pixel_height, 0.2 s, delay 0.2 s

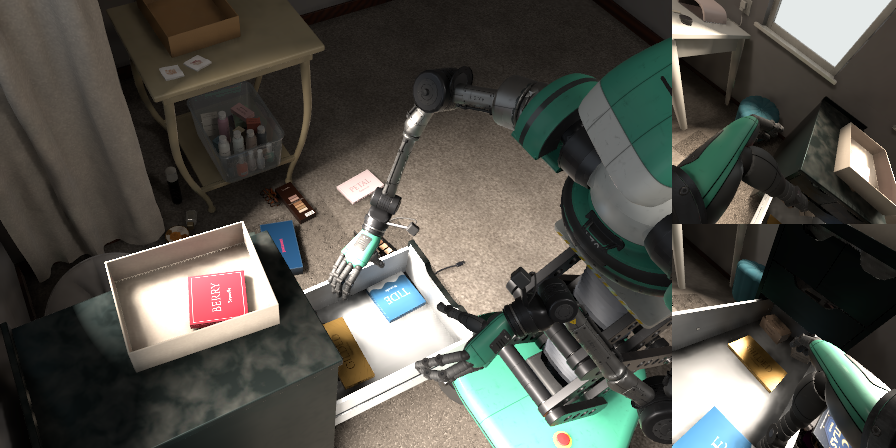R 104 1489 999, 4 97 -23, -67 -14 -73, 96, tips 15 -31 112, 21 124 112, 4 124 114, -13 125 110, -30 121 89. L 197 1080 612, -78 48 41, 36 -19 91, 96, tips 15 12 123, 21 -106 124, 4 -106 125, -13 -107 122, -28 -104 102. Camera 1641, 2 78 62, 100 -2 0

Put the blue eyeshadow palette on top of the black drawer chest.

R380300101497481500500t500500500r500500500 L432336560
